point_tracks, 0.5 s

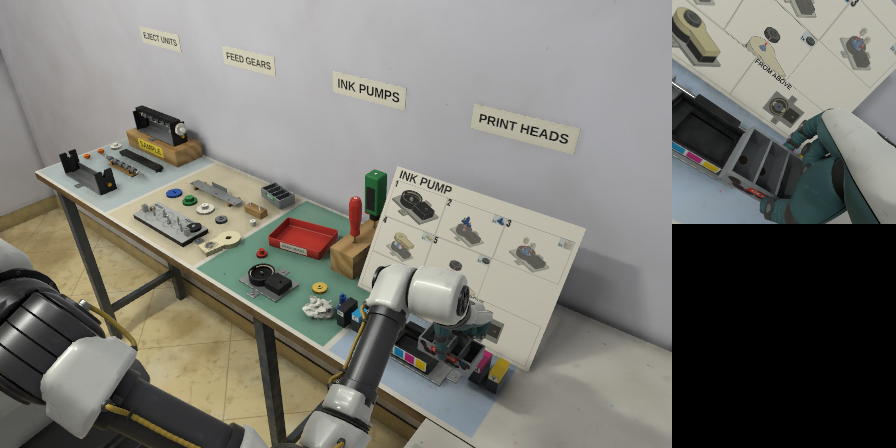R 205 213 899, 2 83 55, 64 -44 64, 30, tips 16 17 124, 16 81 125, 6 44 64, -10 42 57, -22 41 52. Base. Camera 803, -2 -83 -55
0: (458.3, 291.3, 0.833)
1: (443.3, 350.8, 0.883)
2: (457.1, 334.2, 0.915)
3: (0.016, 0.017, 0.124)
4: (0.016, 0.081, 0.125)
5: (0.006, 0.044, 0.064)
6: (-0.010, 0.042, 0.057)
7: (-0.022, 0.041, 0.052)
base: (0.000, 0.000, 0.000)

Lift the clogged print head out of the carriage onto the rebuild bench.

0: (479.1, 343.2, 0.825)
1: (464.7, 397.5, 0.881)
2: (474.2, 384.3, 0.903)
3: (0.021, 0.059, 0.108)
4: (0.021, 0.033, 0.107)
5: (0.006, 0.044, 0.063)
7: (-0.022, 0.042, 0.051)
